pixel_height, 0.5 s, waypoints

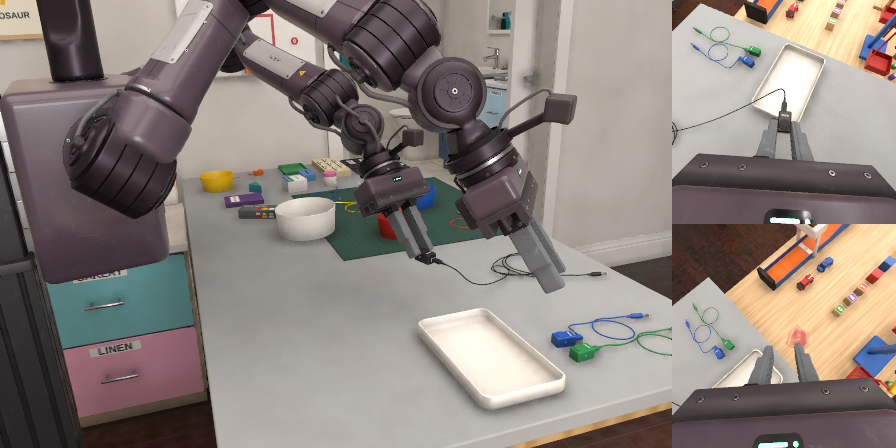R 209 246 512, 50 85 -20, -38 1 -93, 28. L 111 322 778, 37 80 -48, -79 0 -61, 17. Base. Camera 448, -2 34 94, 100 5 0

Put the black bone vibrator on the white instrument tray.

R548269204500500500500 L417245127500500500483 B468447426
